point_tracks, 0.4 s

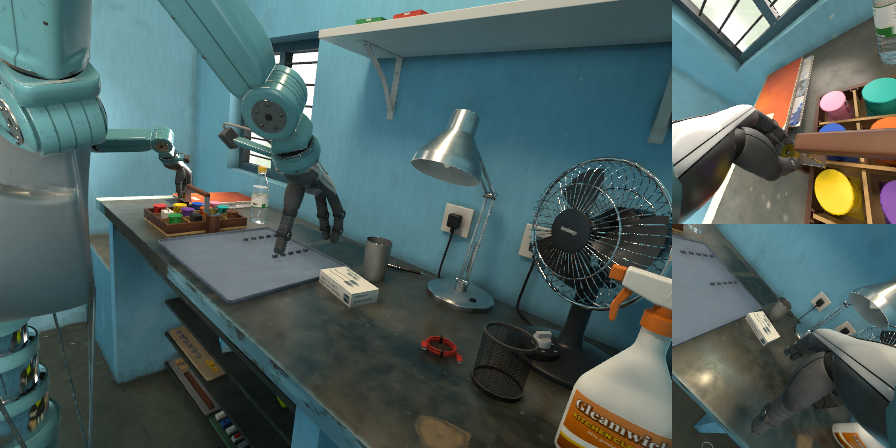R -46 25 550, -13 96 25, 60 -13 79, 96, tips 15 -12 123, 21 106 124, 4 106 125. L -570 -112 1274, -13 96 26, -7 25 -97, 16, tips 16 -33 124, 22 -66 126, 4 -61 124. Base. Camera 376, 13 -96 -25
0: (314.9, 163.4, 0.520)
1: (279.7, 245.1, 0.504)
2: (328.4, 233.2, 0.596)
3: (0.015, -0.012, 0.123)
4: (0.021, 0.106, 0.124)
5: (0.004, 0.106, 0.125)
10: (181.7, 160.2, 1.243)
11: (178.6, 193.5, 1.257)
12: (183.5, 191.9, 1.291)
13: (0.016, -0.033, 0.124)
14: (0.022, -0.066, 0.126)
15: (0.004, -0.061, 0.124)
base: (0.000, 0.000, 0.000)

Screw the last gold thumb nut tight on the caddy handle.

0: (315.3, 163.7, 0.520)
1: (280.1, 245.3, 0.505)
2: (328.7, 233.4, 0.596)
10: (181.8, 160.2, 1.243)
11: (179.2, 193.1, 1.265)
12: (183.3, 192.4, 1.284)
13: (0.018, -0.064, 0.110)
14: (0.020, -0.041, 0.116)
15: (0.004, -0.055, 0.121)
